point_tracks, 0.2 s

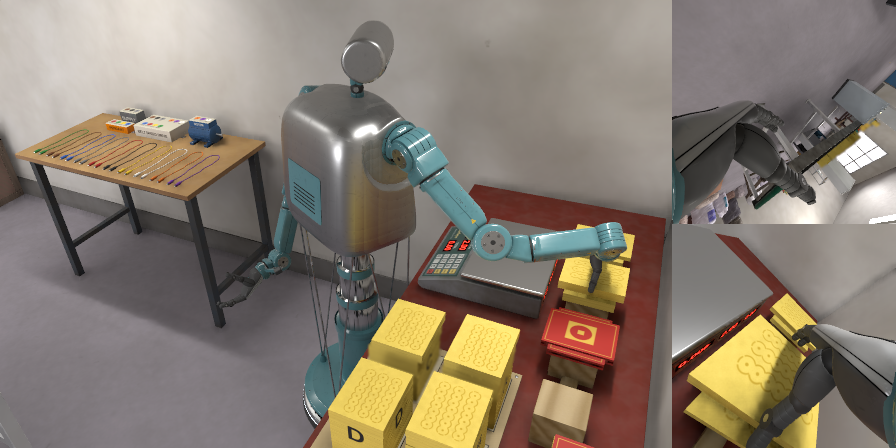R 716 142 1550, 8 83 55, 47 -52 71, 96, tips 15 -34 109, 21 127 110, 4 127 111. L -376 225 1902, -80 -2 -60, 26 -91 -32, 96, tips 15 12 123, 21 -106 124, 4 -106 125. Base. Camera 1933, -7 -84 -54
0: (601.7, 239.1, 1.483)
1: (590.5, 286.9, 1.508)
2: (596.6, 262.5, 1.591)
3: (0.015, -0.034, 0.109)
4: (0.021, 0.127, 0.110)
5: (0.004, 0.127, 0.111)
10: (255.7, 287.4, 1.973)
11: (227.7, 274.1, 1.883)
12: (221.1, 303.9, 1.920)
13: (0.015, 0.012, 0.123)
14: (0.021, -0.106, 0.124)
15: (0.004, -0.106, 0.125)
base: (0.000, 0.000, 0.000)

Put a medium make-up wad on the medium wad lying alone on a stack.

0: (601.4, 240.3, 1.486)
1: (590.2, 288.0, 1.510)
2: (596.3, 263.6, 1.593)
3: (0.015, -0.024, 0.117)
4: (0.021, 0.115, 0.119)
5: (0.004, 0.115, 0.120)
